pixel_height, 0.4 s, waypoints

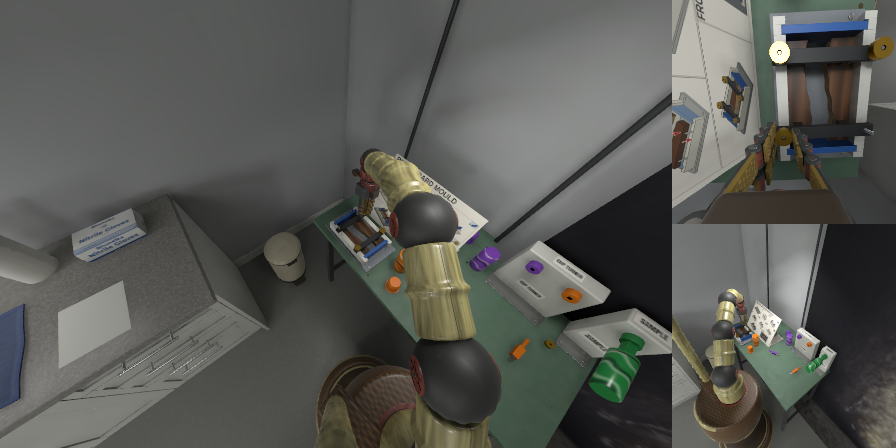R 124 790 589, 0 100 0, -80 0 -60, 24. Base. Camera 877, 0 84 55, 100 0 0

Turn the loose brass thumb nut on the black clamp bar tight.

R363210087500538500510 B500500500
